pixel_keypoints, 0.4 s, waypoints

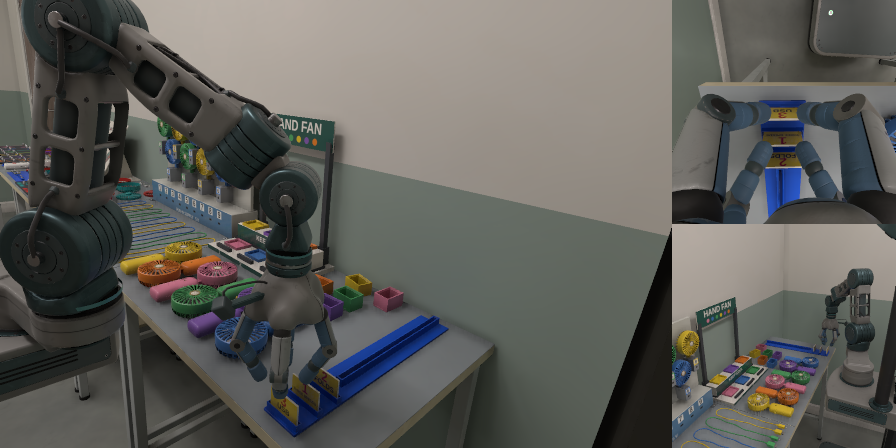R -75 209 581, -8 95 30, -1 -31 95, 44, tips 0 -31 158, 31 0 158, 0 31 158, -31 0 158. Base. Camera 464, 7 -95 -30

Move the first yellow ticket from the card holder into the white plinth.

R450614507445751501450703508t500500500i501500500m500500499r500500500 B500500500
